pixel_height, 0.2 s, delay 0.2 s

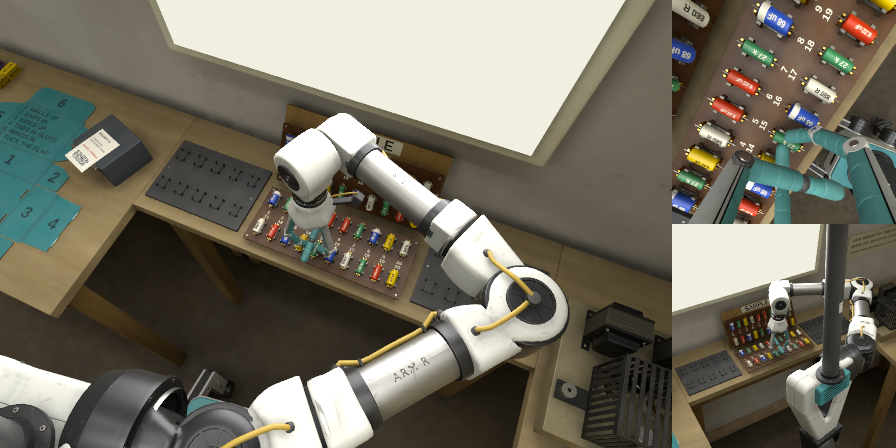R -59 845 395, 0 100 0, -40 0 -92, 34, tips 0 53 154, 8 3 200, -8 3 200. Base. Camera 873, -2 88 47, 100 2 0

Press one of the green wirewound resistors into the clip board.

R316242039500500500502t500500500i483504497m514504498 B500500500
